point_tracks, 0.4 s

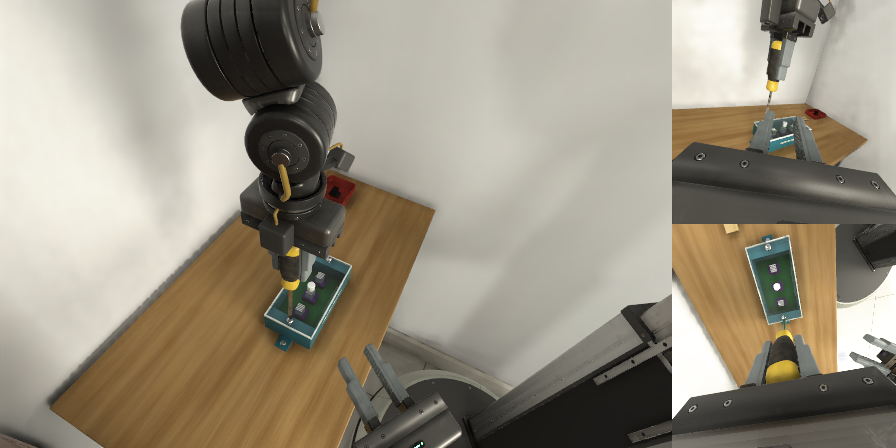R -59 55 469, -10 68 73, 90 37 -22, 29. L 29 172 434, -48 -68 56, 87 -30 39, 28. Camera 1326, 10 -67 -73
0: (291.8, 199.2, 0.382)
1: (275.2, 256.9, 0.475)
2: (307.2, 271.4, 0.464)
10: (417.5, 464.2, 0.366)
11: (374.4, 353.0, 0.443)
12: (341.7, 370.3, 0.424)

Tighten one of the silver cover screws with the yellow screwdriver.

0: (289.3, 198.9, 0.381)
1: (282.3, 266.4, 0.465)
2: (295.9, 261.0, 0.473)
10: (417.4, 464.0, 0.366)
11: (374.3, 352.8, 0.443)
12: (341.7, 370.2, 0.424)
